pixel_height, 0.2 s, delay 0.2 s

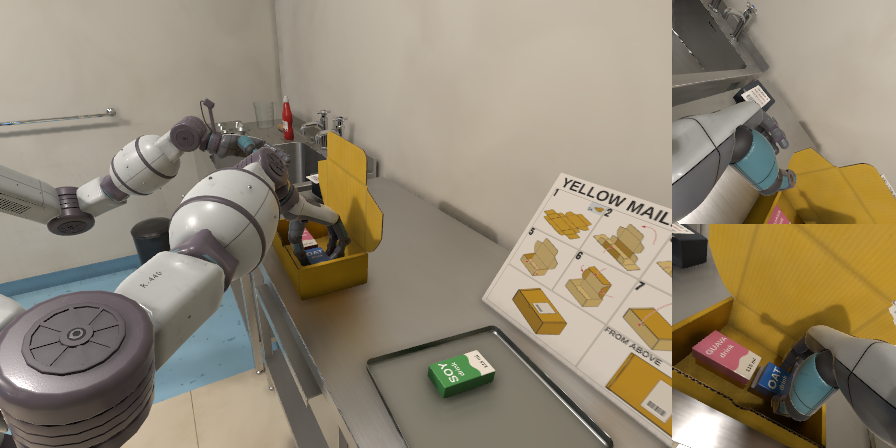R -50 464 735, 0 100 0, 92 0 39, 42, tips 21 27 153, 30 89 155, 6 90 154. L -166 321 999, 80 25 -55, -46 -33 -82, 40, tips 21 -28 153, 30 -88 154, 5 -88 155. Base. Camera 523, -1 46 89, 100 2 0

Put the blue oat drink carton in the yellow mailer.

R317254060500501500488t499499500i500500500m500500500 L277160202500500500501t500500500 B500500500
